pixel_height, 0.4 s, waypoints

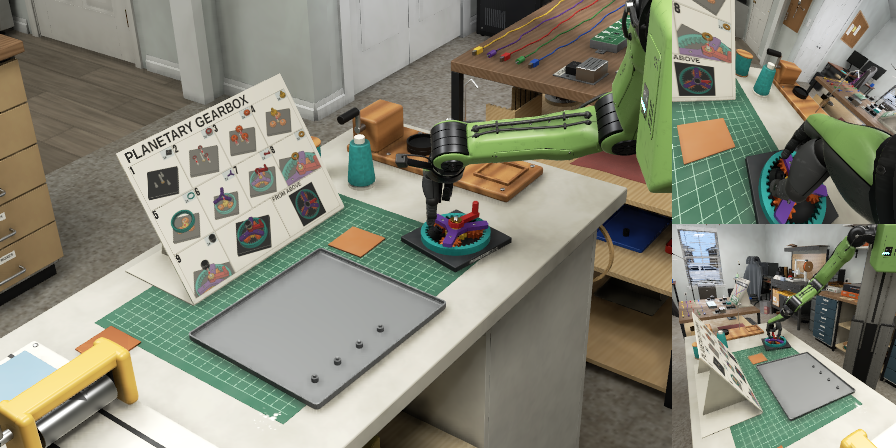R 119 983 1653, -10 99 0, 6 0 100, 21, tips 15 22 124, 15 73 126, 6 44 74, -10 40 66. Base. Camera 1060, -3 52 86, 100 6 0

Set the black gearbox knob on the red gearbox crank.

R435216062500498498501t500499500i500500500m500500500r500500500 B500500500
